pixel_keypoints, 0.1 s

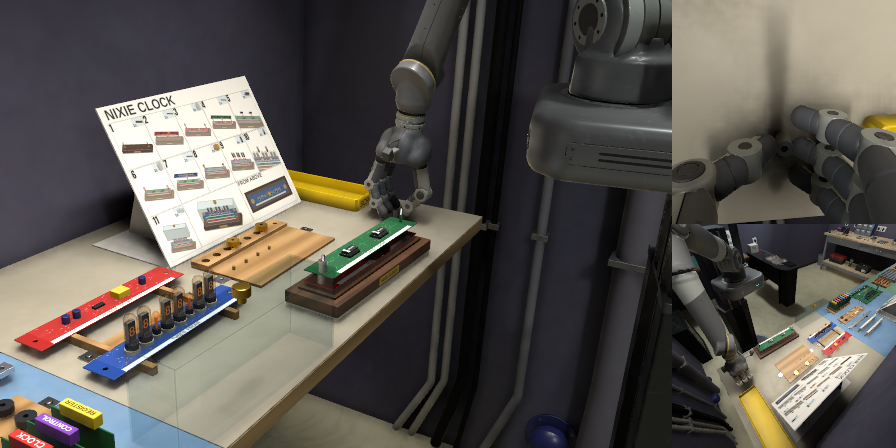R 128 -38 1524, -11 91 41, -84 -31 45, 13, tips 0 -19 176, 30 15 177, 0 17 178, -30 16 177. Base. Camera 541, 3 -93 -36

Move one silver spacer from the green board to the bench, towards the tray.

R568392500567476499551467501t500499500i500502500m500502500r500502500 B500500500
